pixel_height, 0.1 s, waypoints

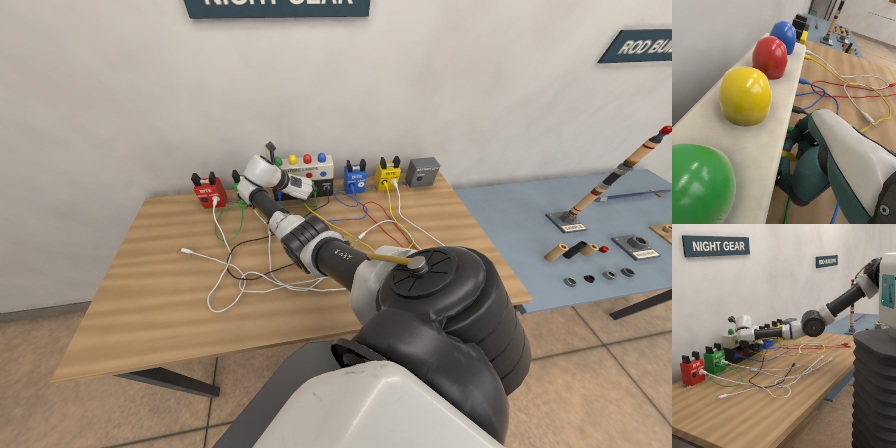R -113 591 648, -4 93 37, 100 2 7, 0, tips 16 36 106, 18 57 108, 7 45 63, -10 43 56, -22 42 51. Base. Head -51 49. Camera 627, 1 76 65, 100 -1 0

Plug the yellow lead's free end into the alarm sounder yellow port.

R302194036501500500501t500499500i500500500m500500500r500500500l500500500 B500500500 E501500
